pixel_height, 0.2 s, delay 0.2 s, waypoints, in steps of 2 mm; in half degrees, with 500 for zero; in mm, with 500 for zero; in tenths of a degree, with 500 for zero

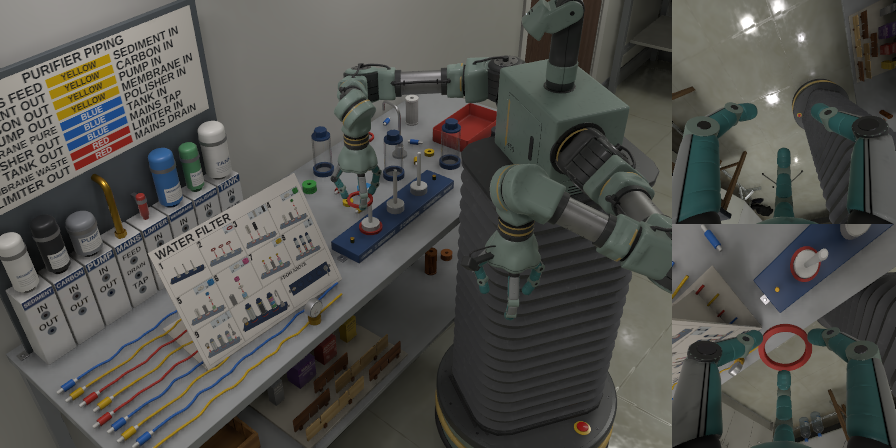R -5 1003 1427, 0 100 0, 94 0 -34, 59, tips 0 -36 147, 34 19 147, -32 19 146. L 256 899 942, 0 100 1, -82 -1 58, 69, tips 0 43 147, 37 -21 147, -37 -21 147. Base. Camera 2017, -4 60 80, 100 6 0

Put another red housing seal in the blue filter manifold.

R360193508499500500486t500506499i493496498m507495498 L508290561499500500501t500500500i500500500m500500500 B458473456
